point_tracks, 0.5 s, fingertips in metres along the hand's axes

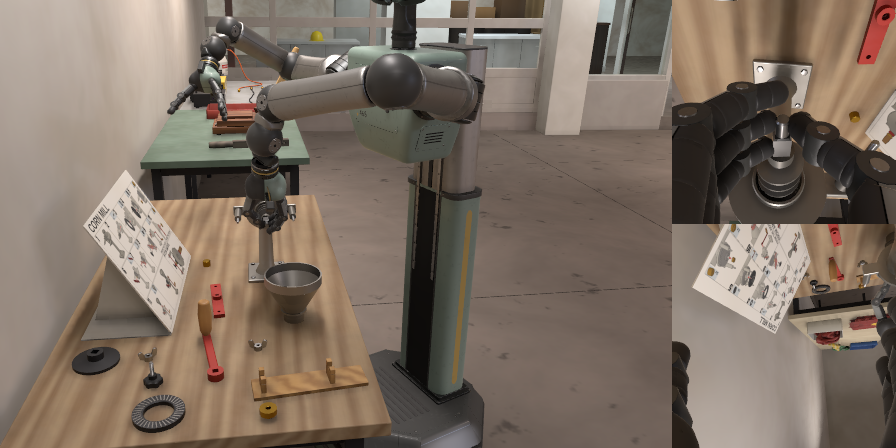R -391 -321 1664, -9 88 -46, 99 5 -9, 126, tips 0 -75 145, 23 74 147, 0 74 147, -23 74 147. L -164 -3 1387, -6 76 65, -99 4 -13, 5, tips 0 11 144, 23 -7 144, 0 -12 146, -23 -12 146. Base. Camera 696, 1 -93 -36
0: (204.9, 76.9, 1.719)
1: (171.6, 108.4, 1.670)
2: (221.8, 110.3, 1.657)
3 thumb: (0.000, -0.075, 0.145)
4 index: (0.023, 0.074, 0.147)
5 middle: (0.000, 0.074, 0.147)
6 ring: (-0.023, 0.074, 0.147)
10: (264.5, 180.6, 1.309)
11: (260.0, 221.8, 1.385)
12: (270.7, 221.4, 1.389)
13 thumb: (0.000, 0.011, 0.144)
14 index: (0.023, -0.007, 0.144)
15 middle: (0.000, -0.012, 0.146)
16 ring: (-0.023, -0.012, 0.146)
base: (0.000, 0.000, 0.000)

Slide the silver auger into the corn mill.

0: (204.8, 76.9, 1.720)
1: (171.6, 108.4, 1.671)
2: (221.8, 110.3, 1.657)
10: (263.8, 175.5, 1.341)
11: (260.5, 215.9, 1.418)
12: (268.9, 215.6, 1.421)
13 thumb: (0.000, 0.004, 0.141)
14 index: (0.023, -0.008, 0.145)
15 middle: (0.000, -0.005, 0.144)
16 ring: (-0.023, -0.005, 0.144)
